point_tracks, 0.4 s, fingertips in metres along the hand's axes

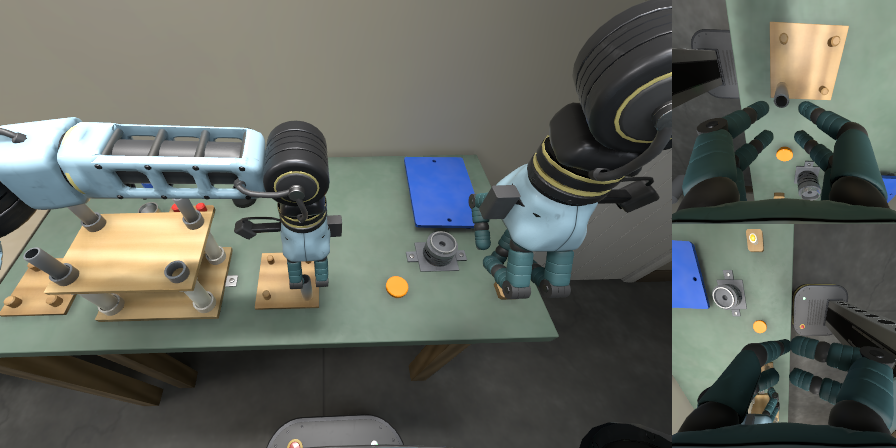R 189 44 361, 0 60 80, 4 80 -60, 0, tips 1 1 132, 19 13 105, -19 13 106, -19 -13 106. L -42 69 497, 0 59 80, -6 -80 59, 30, tips 19 23 131, 19 -23 131, -19 -20 130, -19 20 130. Base. Camera 557, 0 -60 -80
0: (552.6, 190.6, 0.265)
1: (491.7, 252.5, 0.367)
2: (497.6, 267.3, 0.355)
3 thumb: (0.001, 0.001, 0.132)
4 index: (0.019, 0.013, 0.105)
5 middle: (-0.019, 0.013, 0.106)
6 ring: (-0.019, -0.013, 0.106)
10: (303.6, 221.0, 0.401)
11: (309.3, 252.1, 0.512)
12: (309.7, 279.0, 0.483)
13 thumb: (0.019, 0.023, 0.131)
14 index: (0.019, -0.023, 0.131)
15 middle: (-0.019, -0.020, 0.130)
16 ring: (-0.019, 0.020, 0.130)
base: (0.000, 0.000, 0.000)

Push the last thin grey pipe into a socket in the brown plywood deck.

0: (552.4, 190.6, 0.265)
1: (491.4, 252.6, 0.367)
2: (497.3, 267.4, 0.355)
3 thumb: (0.000, 0.001, 0.132)
6 ring: (-0.019, -0.013, 0.105)
10: (308.7, 226.3, 0.404)
11: (314.1, 256.2, 0.515)
12: (314.1, 282.8, 0.486)
13 thumb: (0.019, 0.022, 0.131)
14 index: (0.019, -0.022, 0.131)
15 middle: (-0.019, -0.023, 0.131)
16 ring: (-0.019, 0.023, 0.131)
